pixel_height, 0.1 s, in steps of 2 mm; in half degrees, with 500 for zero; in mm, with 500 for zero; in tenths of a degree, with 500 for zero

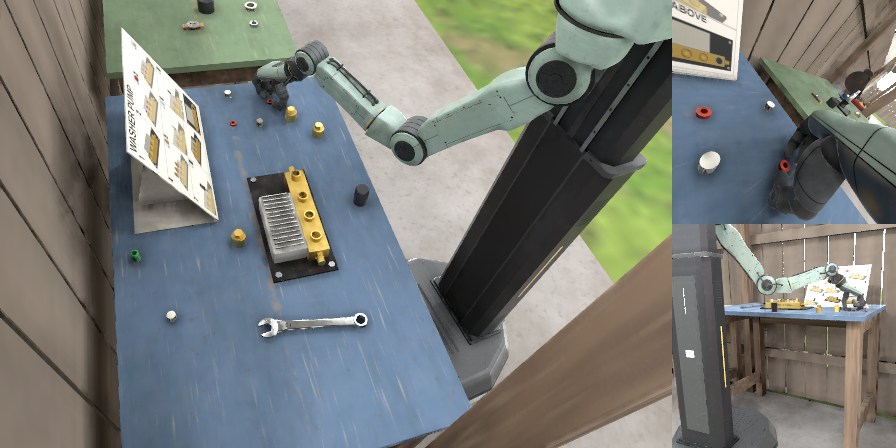R -93 968 1160, -5 100 3, -73 -6 68, 14, tips 22 33 129, 23 80 131, 8 53 89, -13 48 80. Base. Camera 1817, 9 80 60, 99 -11 0

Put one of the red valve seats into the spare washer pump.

R269103422500500500495t500505500i500495500m500500500r500500500 B500500500
